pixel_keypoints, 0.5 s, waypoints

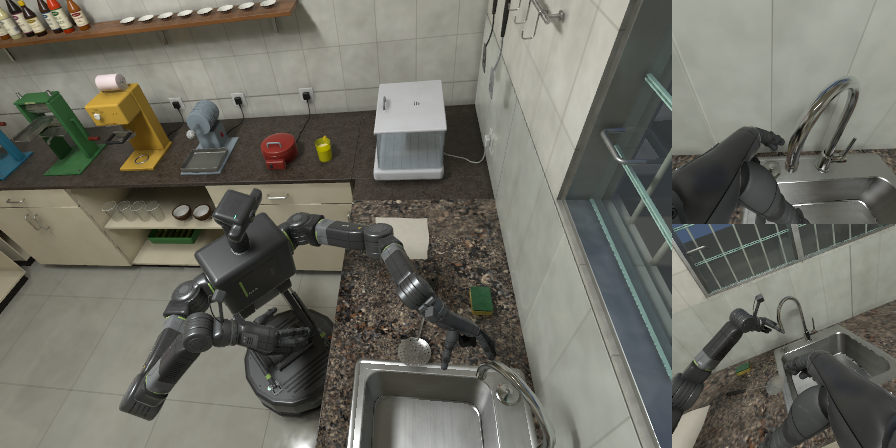R -122 253 993, 59 -13 80, 78 36 -51, 96, tips 15 -12 123, 21 106 124, 4 106 125, -13 107 122, -28 104 102. L 328 343 950, 16 98 11, -99 16 5, 96, tips 15 12 123, 23 -106 124, 6 -106 125, -10 -40 66, -21 -39 60. Camera 1206, -15 -68 -72

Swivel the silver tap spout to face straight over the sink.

R419668503438627502470659503 L624638500607712500653702500t500500500i499500500m500500500r500500500l500500500
